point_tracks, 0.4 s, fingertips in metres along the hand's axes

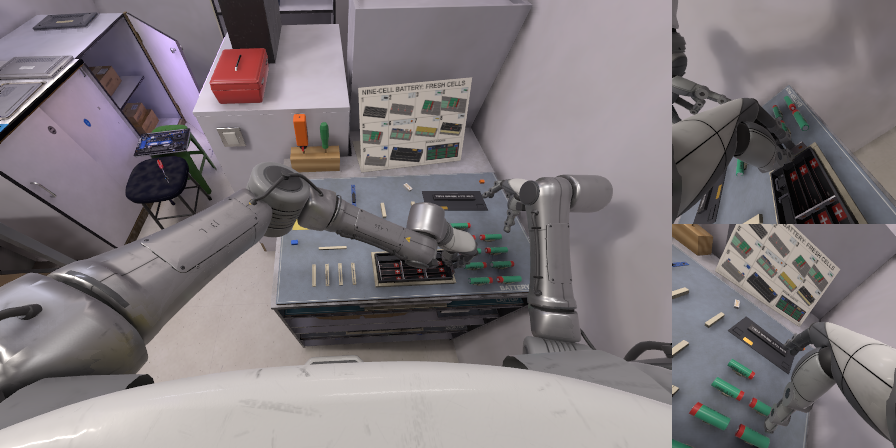R 469 -39 747, 0 55 84, -4 -83 55, 104, tips 9 -10 133, 26 112 135, 7 113 135, -11 43 72. L 335 111 737, 12 54 83, -99 7 9, 0, tips 17 -44 134, 25 -58 135, 7 -58 135, -11 -47 60. Base. Camera 752, 0 -55 -84
0: (520.6, 181.6, 0.646)
1: (504.4, 227.7, 0.713)
2: (487.9, 193.4, 0.781)
3 thumb: (0.009, -0.010, 0.133)
4 index: (0.026, 0.112, 0.135)
5 middle: (0.007, 0.113, 0.135)
6 ring: (-0.011, 0.043, 0.072)
10: (464.2, 241.3, 0.637)
11: (447.9, 261.7, 0.738)
12: (455.1, 261.3, 0.736)
13 thumb: (0.017, -0.044, 0.134)
14 index: (0.025, -0.058, 0.135)
15 middle: (0.007, -0.058, 0.135)
16 ring: (-0.011, -0.047, 0.060)
base: (0.000, 0.000, 0.000)

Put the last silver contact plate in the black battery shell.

0: (520.0, 181.5, 0.646)
1: (504.0, 227.6, 0.713)
2: (487.5, 193.3, 0.780)
10: (461.9, 242.6, 0.643)
11: (446.3, 262.3, 0.745)
12: (453.4, 261.9, 0.743)
13 thumb: (0.016, -0.054, 0.131)
14 index: (0.024, -0.053, 0.134)
15 middle: (0.006, -0.054, 0.133)
16 ring: (-0.011, -0.046, 0.061)
